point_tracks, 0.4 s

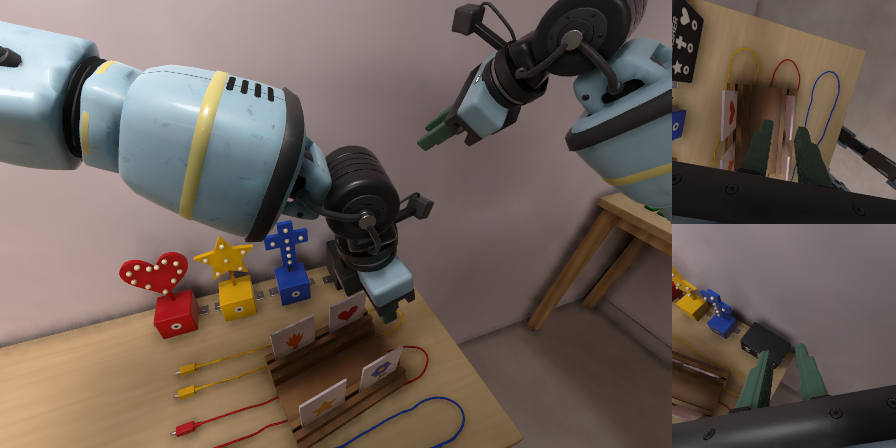R 147 -139 458, -41 21 89, 48 -78 41, 25. L 67 117 426, 23 71 67, 37 57 -73, 25. Base. Camera 1356, 0 -79 -61
0: (500.4, 84.8, 0.351)
1: (425.0, 143.1, 0.449)
2: (435.3, 124.0, 0.467)
10: (368.6, 250.1, 0.345)
11: (389.2, 316.5, 0.409)
12: (374.1, 292.5, 0.442)
base: (0.000, 0.000, 0.000)

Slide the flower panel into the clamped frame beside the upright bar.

0: (500.1, 85.3, 0.352)
1: (424.8, 143.5, 0.449)
2: (435.1, 124.5, 0.468)
10: (400.7, 288.0, 0.391)
11: (397.6, 347.2, 0.454)
12: (380.3, 324.1, 0.483)
